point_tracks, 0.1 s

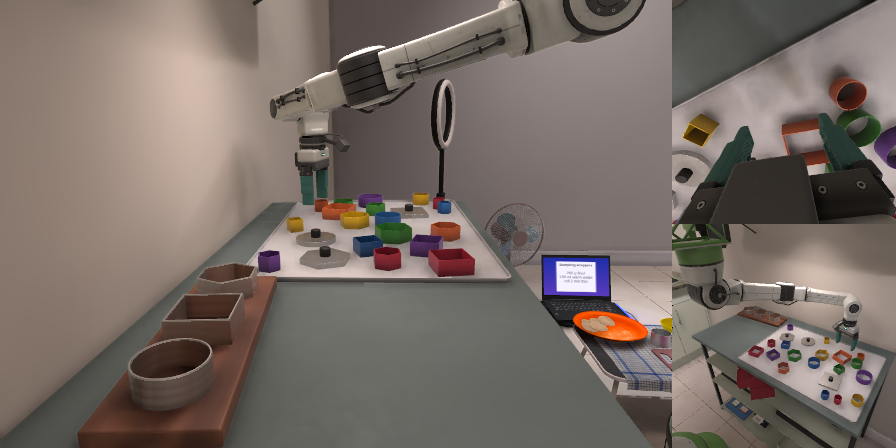R -53 -70 1213, 3 97 25, 34 -24 91, 83. Base. Camera 289, -3 -97 -25
0: (312.4, 148.6, 1.183)
1: (306.6, 199.6, 1.166)
2: (321.8, 191.9, 1.259)
base: (0.000, 0.000, 0.000)

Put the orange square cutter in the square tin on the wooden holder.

0: (316.2, 148.5, 1.185)
1: (310.8, 199.1, 1.170)
2: (324.7, 192.3, 1.258)
